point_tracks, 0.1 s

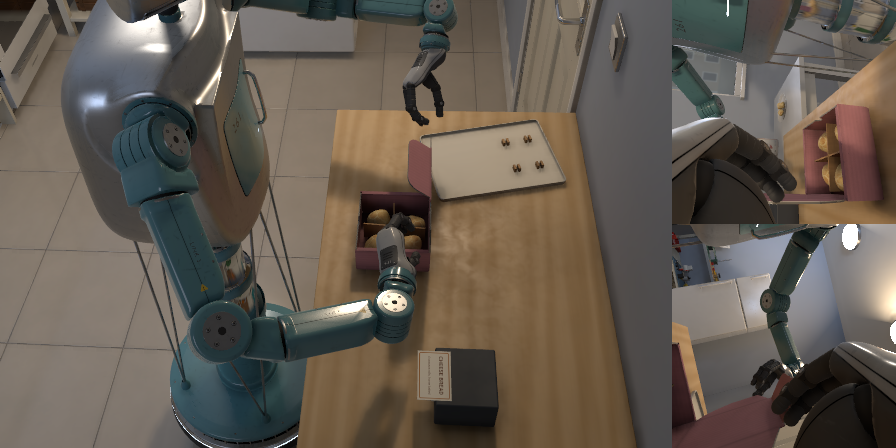R 137 35 1425, 49 -11 86, -35 -94 7, 36, tips 15 21 124, 21 73 125, 4 72 125. L 205 -236 1664, 34 91 22, 78 -41 48, 35, tips 15 -22 124, 21 -72 125, 5 -72 125. Base. Camera 1309, -5 -65 -76
0: (380.6, 251.2, 1.321)
1: (414.1, 256.0, 1.423)
2: (403.5, 227.8, 1.427)
3: (0.015, 0.021, 0.124)
4: (0.021, 0.073, 0.125)
5: (0.004, 0.072, 0.125)
10: (411.6, 61.5, 1.637)
11: (438.3, 110.1, 1.677)
12: (420.2, 118.8, 1.651)
13: (0.015, -0.022, 0.124)
14: (0.021, -0.072, 0.125)
15: (0.005, -0.072, 0.125)
base: (0.000, 0.000, 0.000)

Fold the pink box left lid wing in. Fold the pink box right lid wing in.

0: (387.3, 252.8, 1.322)
1: (420.8, 260.5, 1.423)
2: (406.8, 234.1, 1.433)
4: (0.021, 0.072, 0.125)
10: (409.8, 70.4, 1.634)
11: (437.6, 118.5, 1.673)
12: (419.3, 127.6, 1.647)
14: (0.021, -0.071, 0.125)
